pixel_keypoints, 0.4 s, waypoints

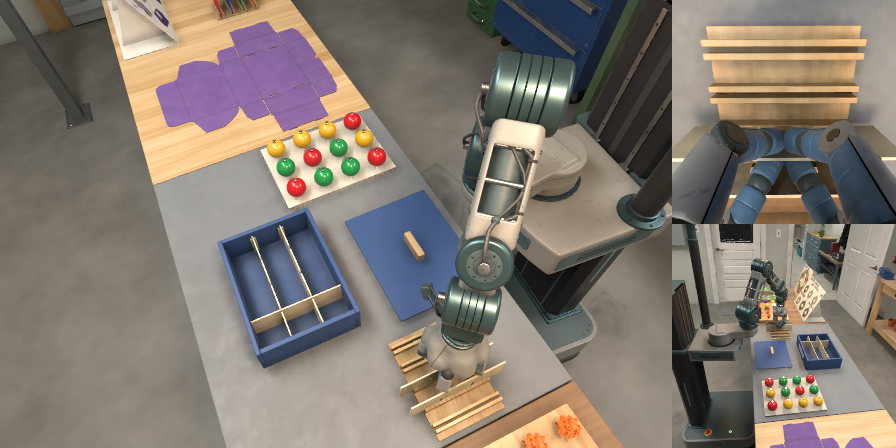R 206 262 865, 7 57 82, 93 26 -26, 5, tips 0 -11 158, 11 0 158, 0 13 157, -14 0 157. Base. Camera 931, -7 -57 -82

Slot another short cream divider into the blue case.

R620671492605705492615710494t500516491i477500485m500476486r522500486 B500500500
